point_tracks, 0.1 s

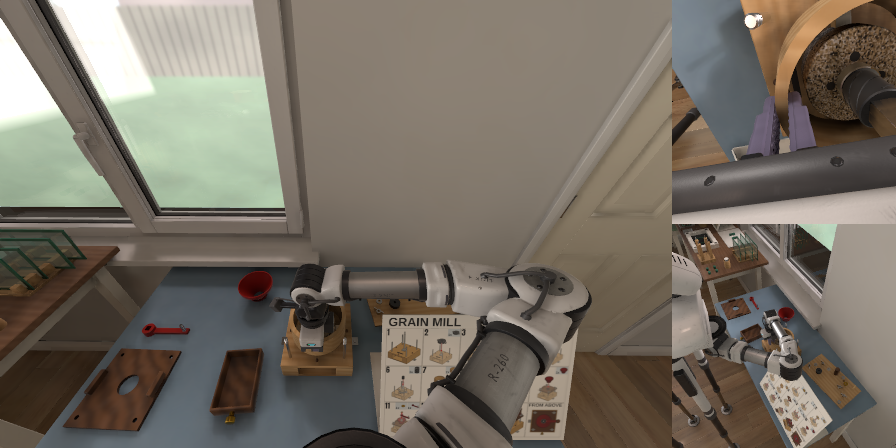R -50 297 584, 0 80 60, 1 -60 80, 10. Base. Camera 721, 0 -80 -60
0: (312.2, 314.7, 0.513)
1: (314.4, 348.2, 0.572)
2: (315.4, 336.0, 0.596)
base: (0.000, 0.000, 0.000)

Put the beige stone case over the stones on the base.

0: (312.4, 315.6, 0.514)
1: (314.8, 346.5, 0.578)
2: (315.4, 338.5, 0.594)
